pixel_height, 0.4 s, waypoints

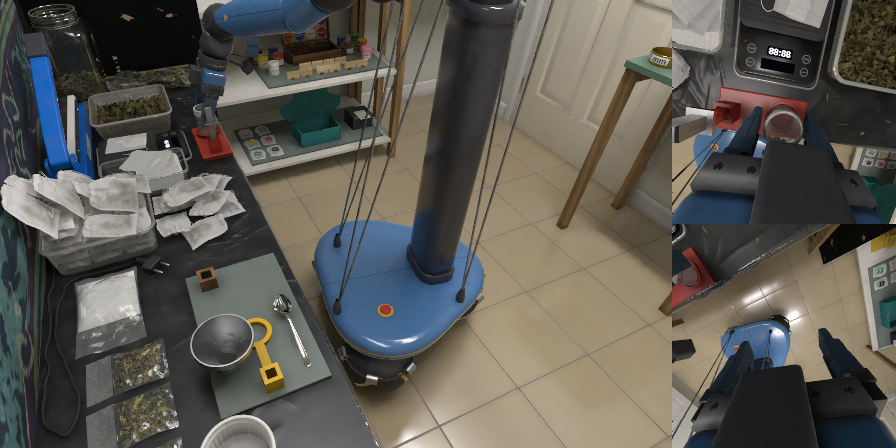R -220 432 1206, -9 100 -1, -17 0 99, 94. L -323 531 997, -31 94 -14, -40 0 92, 60. Base. Camera 595, 0 66 75, 100 -1 0

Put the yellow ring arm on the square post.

R251043163 L194075169 B500500500
